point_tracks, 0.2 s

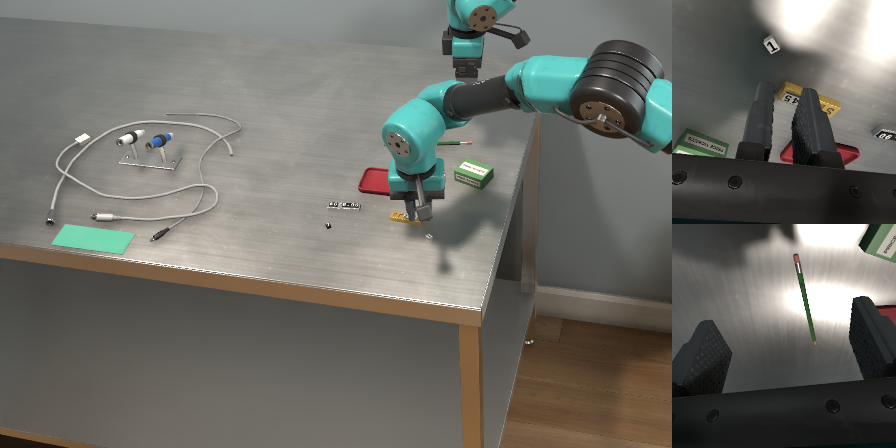R 254 -280 2135, 10 76 65, -16 65 -74, 94. L 151 -27 2009, 13 68 72, -99 1 16, 18. Camera 2192, -10 -76 -65
0: (467.1, 20.9, 2.058)
1: (470.5, 59.6, 2.177)
2: (466.1, 92.8, 2.093)
10: (414.2, 159.8, 1.922)
11: (408.6, 208.1, 2.012)
12: (429.7, 207.8, 2.006)

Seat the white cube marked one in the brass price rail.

0: (467.0, 20.9, 2.058)
1: (470.4, 59.6, 2.177)
2: (466.1, 92.8, 2.093)
10: (416.3, 164.7, 1.917)
11: (416.1, 209.6, 2.012)
12: (435.1, 214.5, 1.995)
